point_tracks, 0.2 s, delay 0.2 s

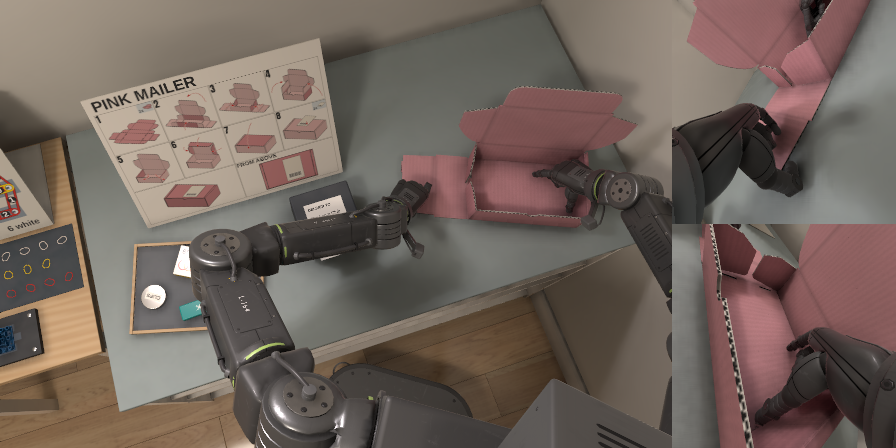R 454 -68 1152, 0 30 96, -61 -76 23, 62, tips 13 -11 103, 13 90 103, 5 37 62, -9 33 56, -18 33 50. L 160 -34 1149, 7 19 98, -59 80 -11, 27, tips 13 -12 90, 13 -66 91, 5 -36 63, -8 -33 55, -18 -33 50. Base. Camera 1888, 0 -30 -95
0: (575.6, 167.9, 1.038)
1: (565.3, 205.0, 1.143)
2: (537.9, 176.0, 1.162)
3: (0.013, -0.011, 0.103)
4: (0.013, 0.090, 0.103)
5: (0.005, 0.037, 0.062)
6: (-0.009, 0.033, 0.056)
7: (-0.018, 0.033, 0.050)
10: (416.3, 192.7, 1.031)
11: (405.3, 215.4, 1.146)
12: (418.2, 197.7, 1.151)
13: (0.013, -0.012, 0.090)
14: (0.013, -0.066, 0.091)
15: (0.005, -0.036, 0.063)
16: (-0.008, -0.033, 0.055)
17: (-0.018, -0.033, 0.050)
base: (0.000, 0.000, 0.000)

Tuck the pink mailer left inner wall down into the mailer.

0: (573.0, 172.6, 1.051)
1: (560.5, 206.1, 1.158)
2: (538.4, 183.1, 1.174)
3: (0.009, 0.005, 0.106)
4: (0.016, 0.075, 0.107)
5: (0.005, 0.037, 0.063)
6: (-0.008, 0.034, 0.056)
7: (-0.018, 0.032, 0.050)
10: (416.5, 186.4, 1.041)
11: (405.5, 209.2, 1.157)
12: (418.4, 191.5, 1.161)
15: (0.005, -0.037, 0.063)
